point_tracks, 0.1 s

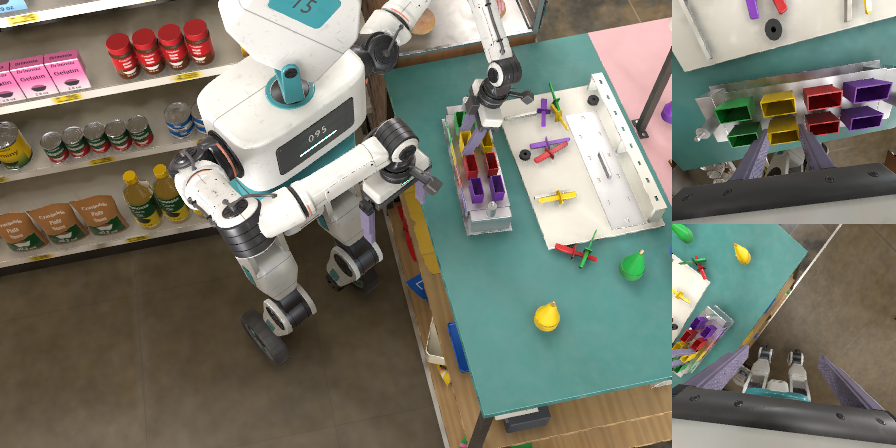R 120 -16 1579, 6 50 86, -76 58 -29, 128. L 331 -211 1988, -20 52 83, 10 86 -51, 51. Base. Camera 1728, -6 -50 -86
0: (395.0, 182.6, 1.475)
1: (421.3, 194.2, 1.600)
2: (367.0, 236.4, 1.558)
10: (481.8, 110.2, 1.888)
11: (467.4, 151.5, 1.970)
12: (462.2, 129.2, 2.006)
base: (0.000, 0.000, 0.000)

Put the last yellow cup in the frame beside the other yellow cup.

0: (395.0, 182.6, 1.475)
1: (421.2, 194.2, 1.600)
2: (367.0, 236.4, 1.558)
10: (481.3, 112.0, 1.894)
11: (467.0, 152.5, 1.977)
12: (462.1, 131.5, 2.011)
